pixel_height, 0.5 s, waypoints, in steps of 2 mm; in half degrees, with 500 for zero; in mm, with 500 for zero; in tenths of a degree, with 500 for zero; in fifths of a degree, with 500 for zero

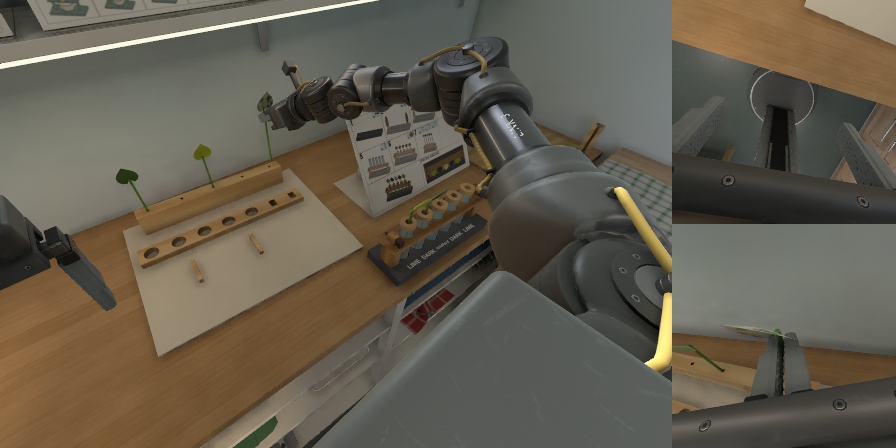R -181 397 764, -74 44 50, 56 -1 83, 4. L -270 268 123, 0 100 0, 77 0 64, 110. Base. Head -40 46. Camera 1511, 0 72 69, 100 0 0

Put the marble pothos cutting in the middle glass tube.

R316104590499499499496 L027333622500500500500
